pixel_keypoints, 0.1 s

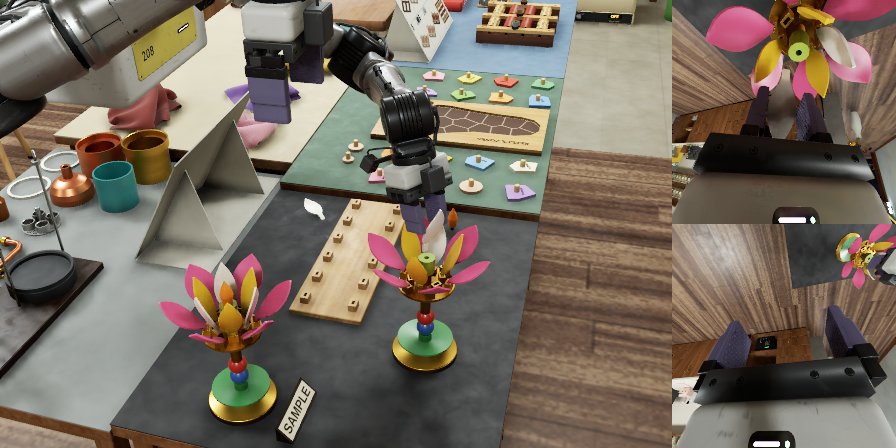R -49 -143 809, 5 83 55, 31 -54 79, 94. L 145 -5 1219, 21 93 31, 80 -35 48, 36. Base. Camera 975, -5 -83 -55

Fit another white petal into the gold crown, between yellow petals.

R444137500 L583411510610507505586523509 B500500500
